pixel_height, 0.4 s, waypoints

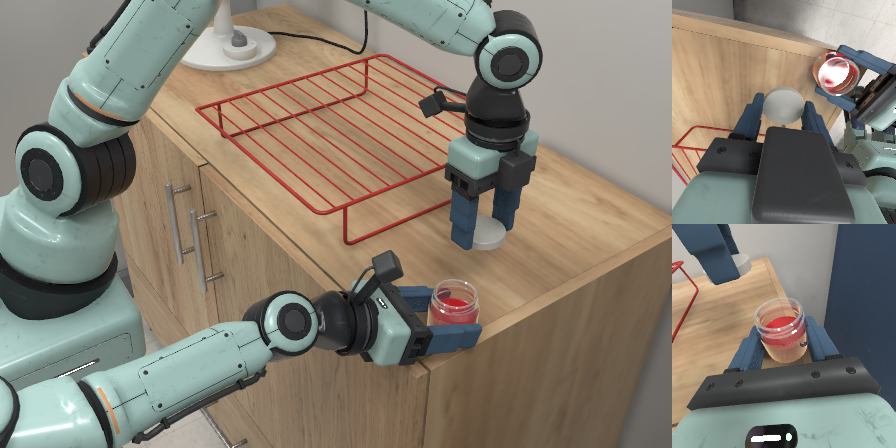R 133 611 654, 87 31 39, 41 0 -91, 58. L 172 537 731, 0 100 0, -82 0 -57, 56. Camera 638, 0 59 81, 100 1 0

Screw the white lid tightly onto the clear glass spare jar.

R452316027500500500490 L462261099500500500490
